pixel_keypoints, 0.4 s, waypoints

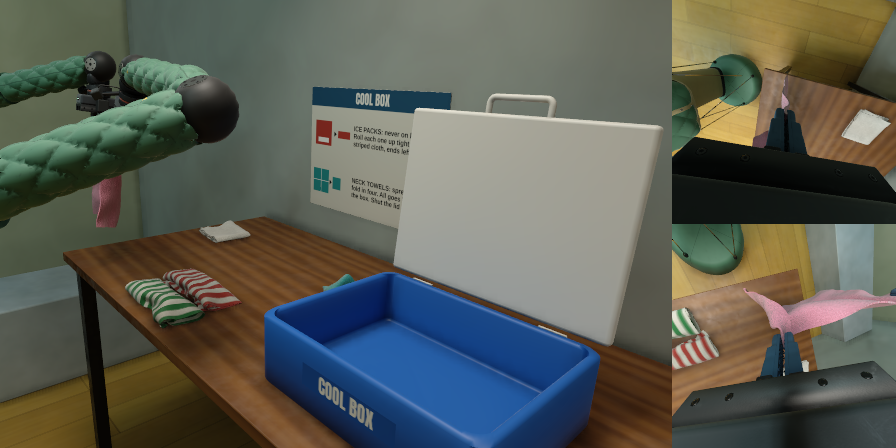R -577 -213 1368, -35 82 45, -58 -57 58, 4. L -726 -264 1526, -13 97 18, 73 -3 68, 3. Camera 525, 3 -96 -27

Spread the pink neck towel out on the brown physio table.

R297321501291386499287378503 L264309501265370498260369503
